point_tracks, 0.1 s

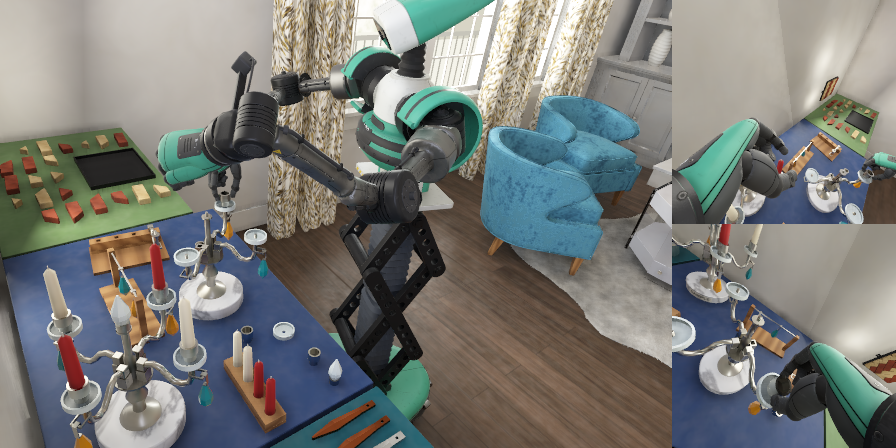R -301 -80 1268, -9 87 49, -83 21 -52, 15, tips 15 26 125, 15 67 127, 6 43 74, -10 40 66, -22 39 60. L -230 -92 754, -14 24 96, 99 2 14, 14, tips 15 -26 124, 16 -68 126, 6 -43 74, -10 -40 66, -21 -39 59. Base. Camera 891, 9 -85 -52
0: (222.7, 151.8, 1.210)
1: (229.9, 192.4, 1.277)
2: (217.7, 194.6, 1.259)
3: (0.015, 0.026, 0.125)
4: (0.015, 0.067, 0.127)
5: (0.006, 0.043, 0.074)
6: (-0.010, 0.040, 0.066)
7: (-0.022, 0.039, 0.060)
10: (179.0, 134.6, 0.639)
11: (203.1, 166.2, 0.757)
12: (181.1, 165.4, 0.752)
13: (0.015, -0.026, 0.124)
14: (0.016, -0.068, 0.126)
15: (0.006, -0.043, 0.074)
16: (-0.010, -0.040, 0.066)
17: (-0.021, -0.039, 0.059)
base: (0.000, 0.000, 0.000)

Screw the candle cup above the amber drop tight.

0: (222.6, 151.7, 1.211)
1: (227.2, 192.9, 1.274)
2: (220.2, 194.1, 1.264)
3: (0.016, 0.037, 0.122)
4: (0.017, 0.054, 0.123)
5: (0.006, 0.044, 0.072)
6: (-0.010, 0.040, 0.064)
7: (-0.021, 0.040, 0.058)
10: (179.0, 134.5, 0.639)
11: (203.3, 166.2, 0.757)
12: (180.9, 165.4, 0.752)
14: (0.015, -0.068, 0.126)
15: (0.006, -0.044, 0.074)
